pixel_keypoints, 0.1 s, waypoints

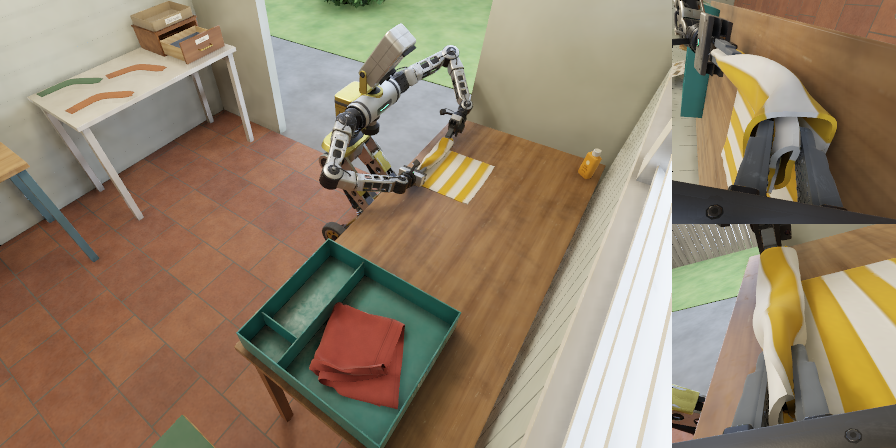R 386 -248 1733, 60 -42 69, 80 42 -43, 14. L 524 -395 1850, -52 84 -17, 23 32 92, 19. Base. Camera 1180, -5 -67 -74

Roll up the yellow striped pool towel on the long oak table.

R572430500582415499587417502 L620344503608377503609371503 B500500500
